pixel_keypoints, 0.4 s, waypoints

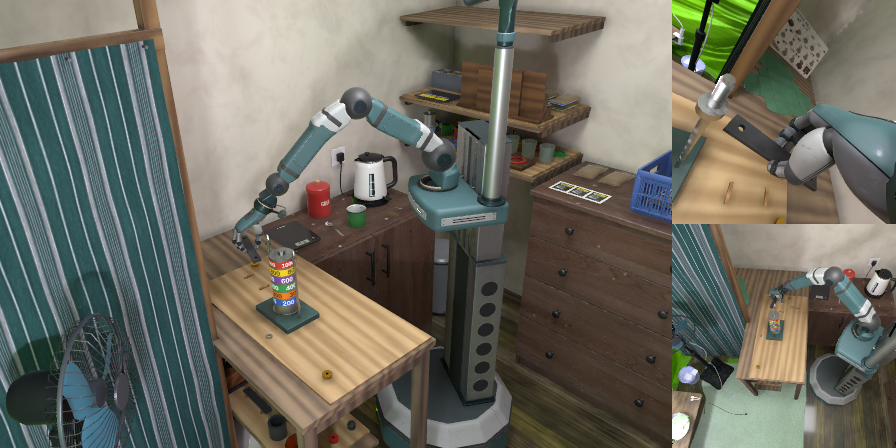R -286 77 1872, 2 85 52, -95 18 -25, 22, tips 16 28 124, 23 65 125, 5 67 124. Base. Camera 1116, -5 -88 -46

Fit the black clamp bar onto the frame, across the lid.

R412463450419511452411514452t500527490i499487496m500487495 B500500500
